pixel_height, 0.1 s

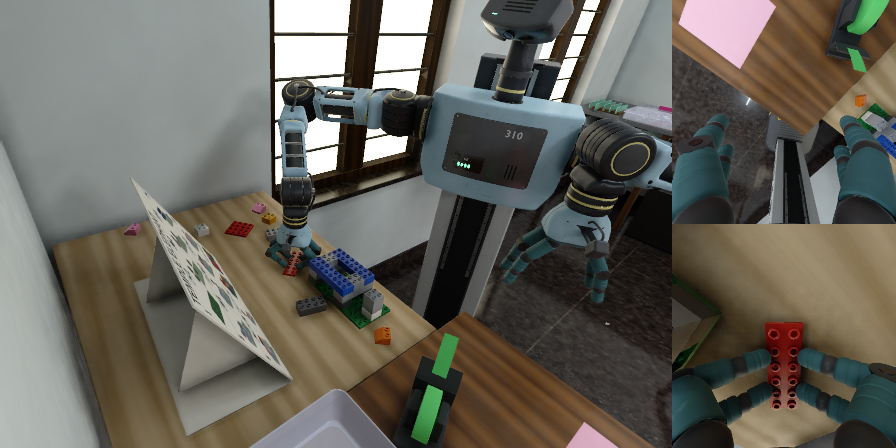R -62 629 785, -1 100 0, -99 -1 14, 22, tips 19 -18 108, 19 19 108, -19 19 108, -19 -19 108. L 378 372 474, 0 100 0, -97 0 25, 112, tips 19 66 131, 19 -66 131, -19 -66 131, -19 66 131. Base. Camera 624, 4 53 85, 100 -8 0

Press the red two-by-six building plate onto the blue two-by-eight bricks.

R292265000500500500484t500505498i500493497m500493497r500507497 L549277252 B500500500
